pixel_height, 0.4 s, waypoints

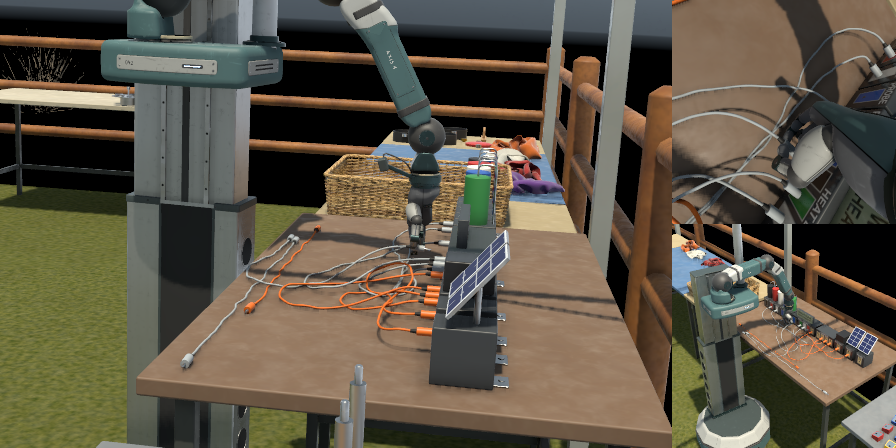R 181 459 1925, -6 80 -60, 12 60 79, 0, tips 18 40 104, 19 61 107, 7 45 62. Base. Camera 498, 1 21 98, 100 -4 0

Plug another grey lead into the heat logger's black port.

R425258027500498500500t503519488i503482488m500500500 B500500500
